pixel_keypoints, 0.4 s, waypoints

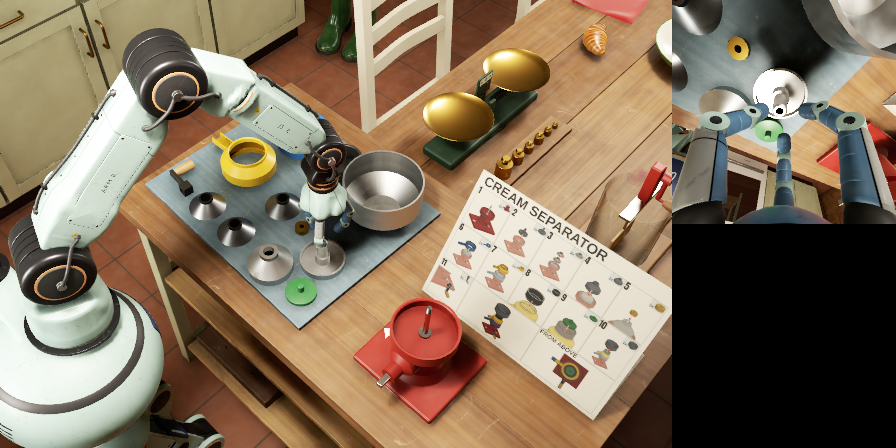R -23 14 1500, 1 62 79, 76 50 -41, 40, tips 0 -28 147, 24 14 146, -24 14 146. Base. Camera 1303, 0 -62 -78

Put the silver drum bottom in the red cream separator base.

R482455499473498500497523498t500500500i500500500m500500500 B500500499
